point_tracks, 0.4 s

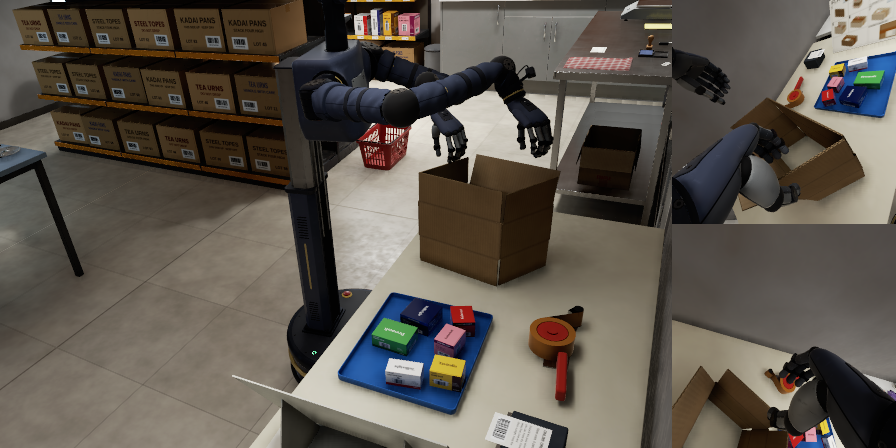R 524 -203 1497, 9 86 49, 59 35 -73, 45, tips 15 17 124, 21 77 125, 4 77 125, -12 78 122, -27 79 109. L 329 -207 1698, 9 87 48, -47 -39 79, 45, tips 15 -17 124, 21 -77 125, 4 -77 125, -12 -77 122, -28 -79 109. Base. Camera 1786, -9 -87 -49
0: (535.4, 103.3, 1.438)
1: (521.5, 143.9, 1.520)
2: (542.1, 150.1, 1.473)
3: (0.015, 0.017, 0.124)
4: (0.021, 0.077, 0.125)
5: (0.004, 0.077, 0.125)
6: (-0.012, 0.078, 0.122)
7: (-0.027, 0.079, 0.109)
10: (443.8, 116.3, 1.640)
11: (437.2, 151.5, 1.724)
12: (450.7, 157.7, 1.672)
13: (0.015, -0.017, 0.124)
14: (0.021, -0.077, 0.125)
15: (0.004, -0.077, 0.125)
16: (-0.012, -0.077, 0.122)
17: (-0.028, -0.079, 0.109)
base: (0.000, 0.000, 0.000)

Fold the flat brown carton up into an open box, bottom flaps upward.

0: (533.6, 132.7, 1.474)
1: (521.2, 170.4, 1.558)
2: (538.9, 178.3, 1.507)
5: (0.004, 0.076, 0.125)
10: (442.8, 117.3, 1.634)
11: (436.1, 152.4, 1.719)
12: (449.5, 158.9, 1.667)
base: (0.000, 0.000, -0.001)
